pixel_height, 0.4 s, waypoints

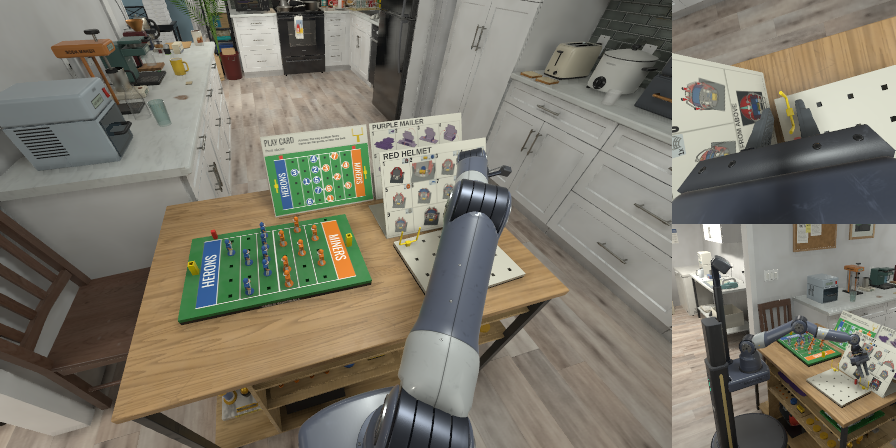R 485 602 713, 47 87 16, 31 1 -95, 34. Base. Head -14 44. Camera 726, 0 69 72, 100 0 0

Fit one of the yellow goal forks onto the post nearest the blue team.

R471224041 B500500500
